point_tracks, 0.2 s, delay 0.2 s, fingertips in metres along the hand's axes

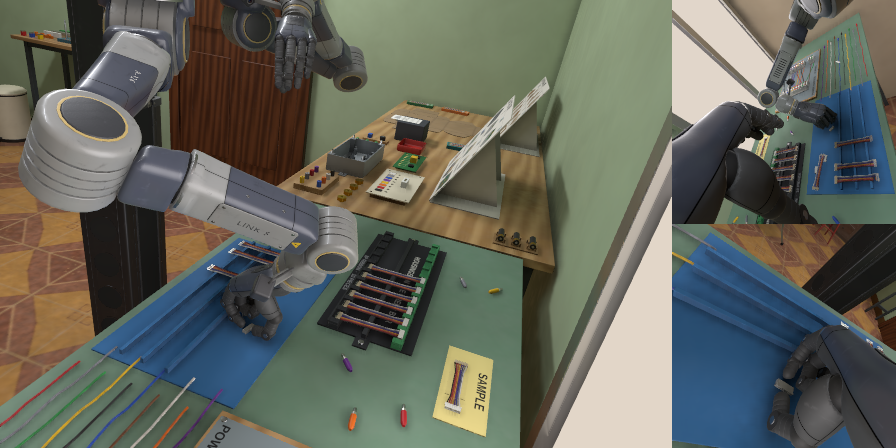R -136 169 741, -14 88 45, -83 -35 43, 7, tips 17 31 106, 18 63 108, 7 43 74, -10 40 66, -22 39 59. L -102 -268 909, -10 98 19, -9 -20 98, 96, tips 15 12 123, 21 -106 124, 4 -106 125, -13 -107 122, -28 -104 102. Base. Camera 490, 12 -89 -44
0: (253.0, 266.1, 0.687)
1: (254.7, 334.4, 0.735)
2: (241.9, 326.7, 0.747)
3 thumb: (0.017, 0.031, 0.106)
4 index: (0.018, 0.063, 0.108)
5 middle: (0.007, 0.043, 0.074)
6 ring: (-0.010, 0.040, 0.066)
7 little: (-0.022, 0.039, 0.059)
10: (287.2, 17.7, 0.886)
11: (282.6, 86.2, 0.965)
12: (281.2, 81.0, 0.852)
13 thumb: (0.015, 0.012, 0.123)
14 index: (0.021, -0.106, 0.124)
15 middle: (0.004, -0.106, 0.125)
16 ring: (-0.013, -0.107, 0.122)
17 little: (-0.028, -0.104, 0.102)
base: (0.000, 0.000, 0.000)

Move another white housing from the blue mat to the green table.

0: (253.2, 266.6, 0.688)
1: (253.3, 333.8, 0.737)
2: (243.7, 328.1, 0.746)
3 thumb: (0.017, 0.036, 0.106)
4 index: (0.018, 0.058, 0.108)
7 little: (-0.021, 0.039, 0.060)
10: (287.1, 17.6, 0.886)
11: (282.5, 86.2, 0.965)
12: (281.1, 81.0, 0.852)
